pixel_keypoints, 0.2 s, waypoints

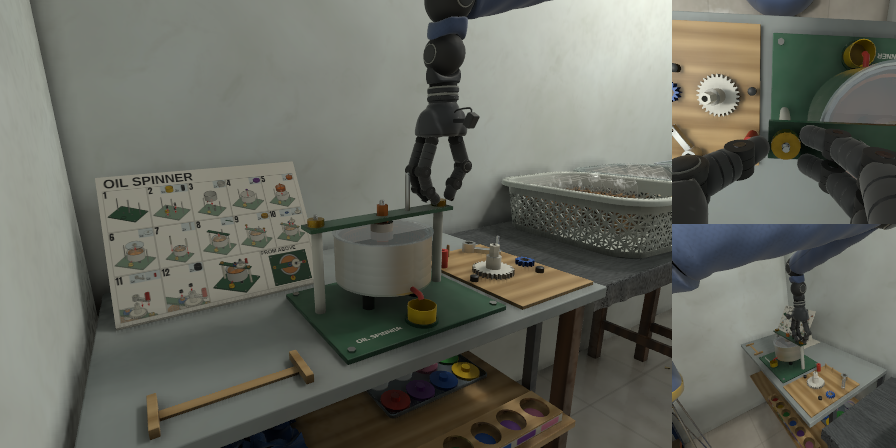R 215 -67 800, 4 97 25, -90 14 -42, 28, tips 0 -26 177, 15 25 178, -15 25 178. Base. Camera 353, -4 -97 -25

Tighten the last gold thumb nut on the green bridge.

R603362502607448514595453489t500500500i500500500m500500500 B500500500
